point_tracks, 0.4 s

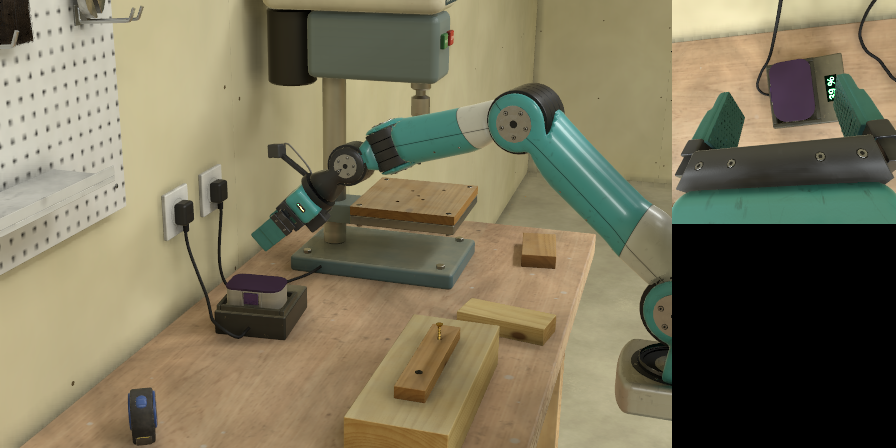R -109 9 1704, -72 58 38, 23 -31 92, 94. Camera 741, 0 -95 -32
0: (321.7, 186.7, 1.659)
1: (261.8, 238.6, 1.652)
2: (281.2, 218.1, 1.757)

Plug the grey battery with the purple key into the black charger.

done
